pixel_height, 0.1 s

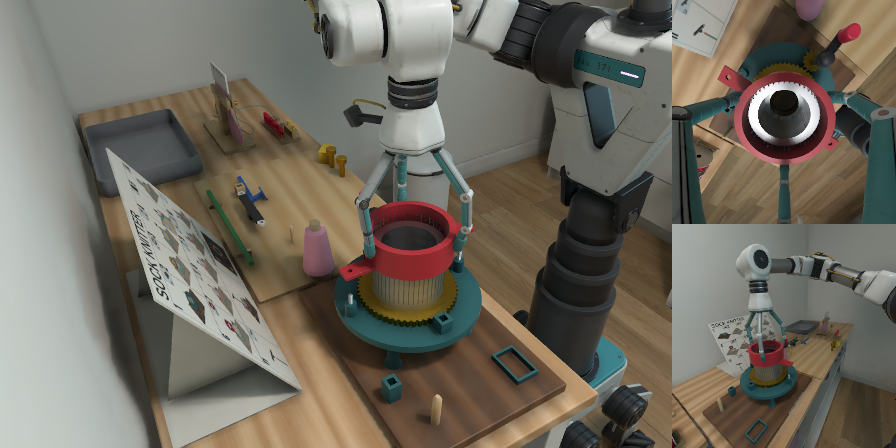R 84 451 597, 1 100 0, 85 -1 53, 124, tips 0 -67 199, 60 35 200, -60 35 200. Base. Camera 648, -3 58 81, 100 5 0

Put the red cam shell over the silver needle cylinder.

R408244175500500500485t500529499i462477498m538477498 B500500500
